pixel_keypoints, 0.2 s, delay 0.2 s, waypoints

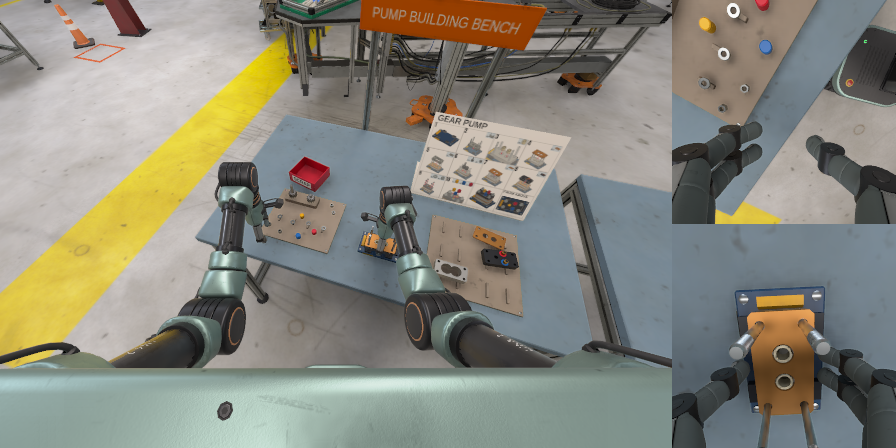R 155 62 856, 0 54 84, 31 -80 52, 63, tips 0 -41 146, 12 39 146, -12 39 147. L -225 22 772, -1 55 83, 20 82 -54, 40, tips 0 29 146, 12 -28 147, -12 -28 147. Base. Head 0 56. Camera 777, 0 -55 -83

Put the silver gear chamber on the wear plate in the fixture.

R552487460542536460549501469t500500500i500501500m500501500 L416474501427519503426499497t500500500i500500500m500500500 B500500500 E501500
